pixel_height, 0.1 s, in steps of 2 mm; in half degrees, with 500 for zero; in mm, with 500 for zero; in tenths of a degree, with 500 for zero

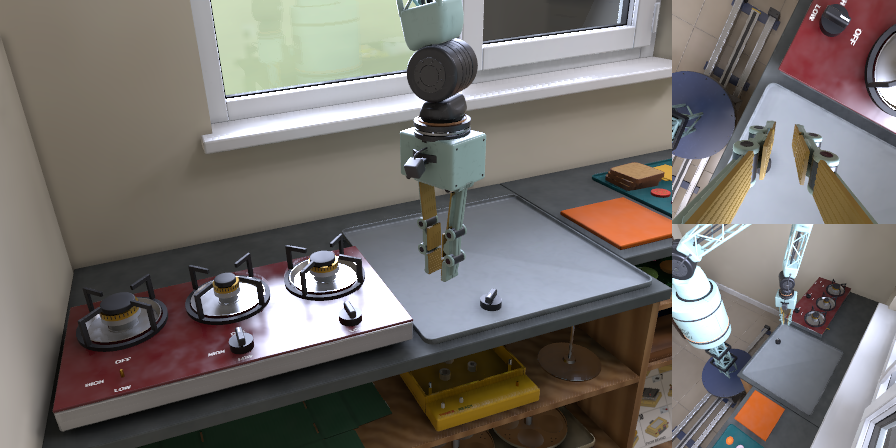R 148 524 916, 0 100 0, -61 0 79, 27. Base. Camera 1409, -3 43 90, 100 7 0

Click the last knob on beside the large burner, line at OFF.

R456260440501480499500 B500500500
